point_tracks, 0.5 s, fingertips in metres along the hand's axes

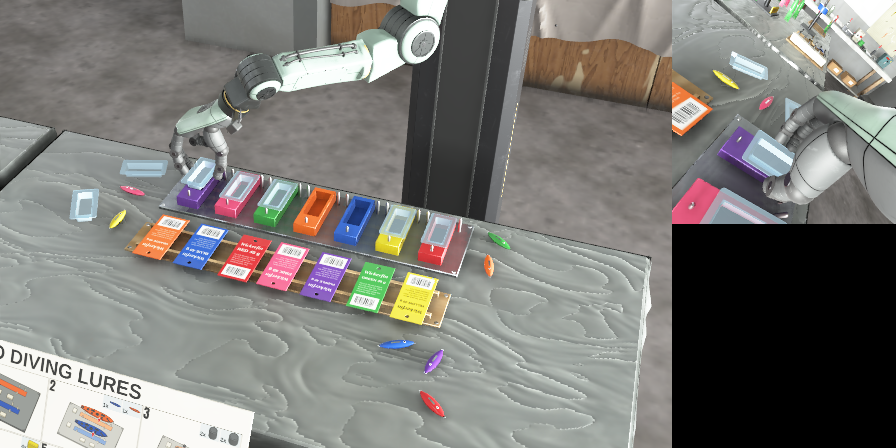R -280 -116 1842, -5 78 63, -95 -23 21, 49, tips 20 18 149, 31 86 150, 8 86 150, -13 49 76. Base. Camera 1113, 2 -78 -62
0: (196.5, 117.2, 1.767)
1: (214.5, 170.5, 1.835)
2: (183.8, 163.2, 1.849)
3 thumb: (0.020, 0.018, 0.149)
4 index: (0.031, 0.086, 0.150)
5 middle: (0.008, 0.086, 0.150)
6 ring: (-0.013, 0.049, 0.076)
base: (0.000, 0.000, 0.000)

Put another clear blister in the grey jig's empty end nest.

0: (196.7, 119.7, 1.772)
1: (211.4, 171.9, 1.842)
2: (187.2, 166.2, 1.853)
3 thumb: (0.020, 0.022, 0.148)
4 index: (0.031, 0.085, 0.149)
5 middle: (0.008, 0.084, 0.150)
